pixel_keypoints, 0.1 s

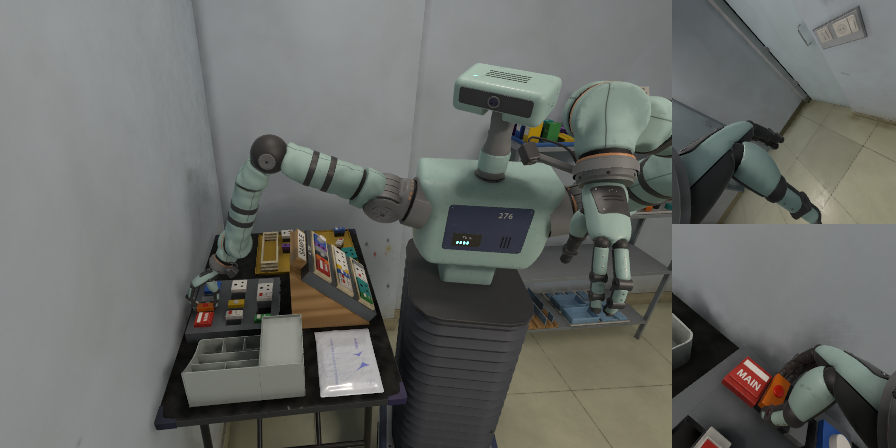R -368 227 1100, 1 95 31, -99 4 -10, 39, tips 12 13 105, 17 65 105, 3 65 105. L 299 67 476, -1 88 47, 12 -47 88, 81, tips 13 10 103, 18 -89 104, 3 -90 105. Base. Camera 783, 1 -88 -47

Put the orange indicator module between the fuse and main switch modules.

R364563501378620500361622502t501523495i500485497m500492498 L778444500 B500500500
